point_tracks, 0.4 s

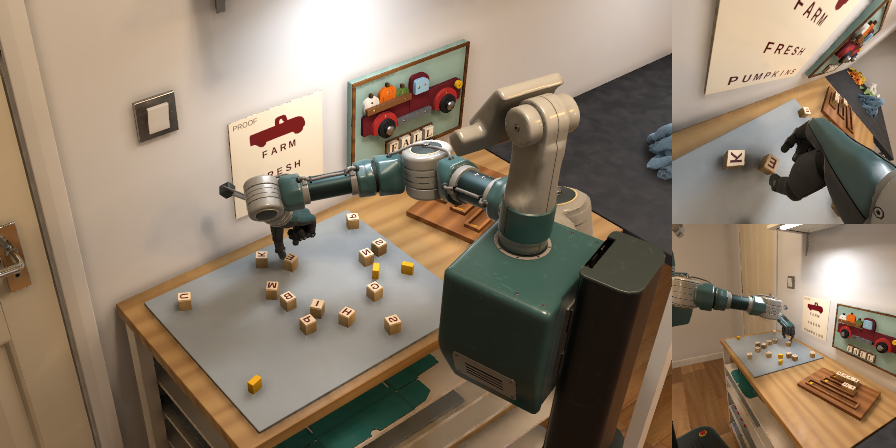R -100 48 1855, 0 80 60, 49 -52 70, 22, tips 15 21 124, 15 73 126, 7 43 74, -10 40 66, -21 39 60. Base. Camera 1220, 0 -80 -60
0: (286.3, 199.5, 1.783)
1: (283.0, 250.8, 1.840)
2: (293.4, 240.2, 1.869)
3: (0.015, 0.021, 0.124)
4: (0.015, 0.073, 0.126)
5: (0.007, 0.043, 0.074)
6: (-0.010, 0.040, 0.066)
7: (-0.021, 0.039, 0.060)
base: (0.000, 0.000, 0.000)

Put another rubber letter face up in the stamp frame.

0: (286.9, 199.6, 1.784)
1: (283.6, 250.9, 1.841)
2: (294.0, 240.2, 1.871)
5: (0.007, 0.043, 0.075)
6: (-0.010, 0.041, 0.066)
